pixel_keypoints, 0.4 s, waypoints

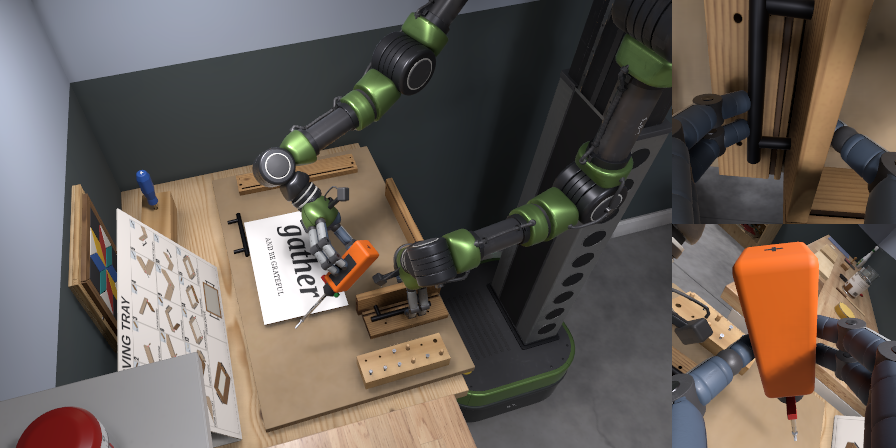R 19 77 1072, 44 83 -35, -60 -2 -80, 35, tips 0 -26 145, 12 26 146, -12 26 146. L 156 161 1228, 2 65 76, -30 -72 62, 45, tips 0 30 145, 12 -31 145, -12 -32 146. Base. Camera 1951, -3 -64 -77

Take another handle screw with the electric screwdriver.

R472469515507542532503544538t500536484i500468488m500468487 L574562504566596500575624508t500474491i500525492m500525494 B500500500
